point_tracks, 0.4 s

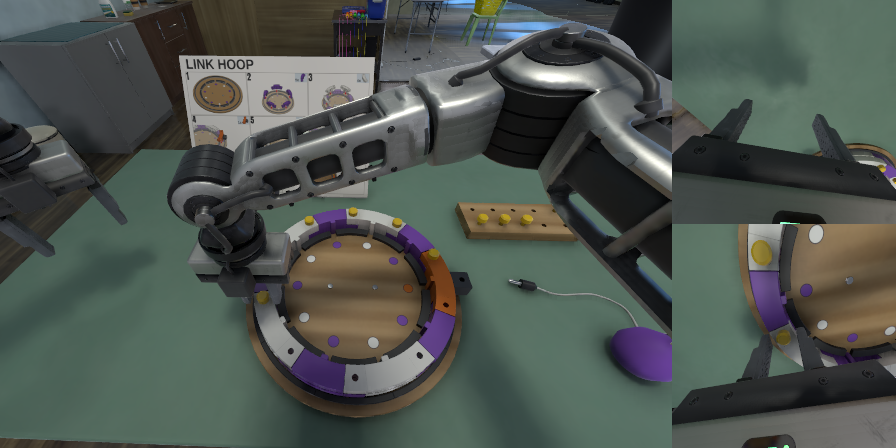R -113 108 387, 1 68 73, 100 1 -2, 34. L -381 10 382, 0 68 73, 74 -49 46, 83. Base. Head 2 47. Camera 417, 0 -68 -73
0: (238.7, 245.1, 0.299)
1: (243.3, 293.1, 0.388)
2: (278.6, 293.7, 0.387)
10: (6.7, 161.3, 0.294)
11: (121.0, 213.6, 0.405)
12: (39.0, 248.1, 0.358)
base: (0.000, 0.000, 0.000)
head: (0.030, 0.821)

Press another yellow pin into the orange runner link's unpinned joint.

0: (287.3, 226.0, 0.306)
1: (280.9, 277.6, 0.394)
2: (315.8, 278.1, 0.393)
10: (7.0, 161.6, 0.294)
11: (121.1, 213.7, 0.405)
12: (39.1, 248.2, 0.358)
head: (0.028, 0.821)
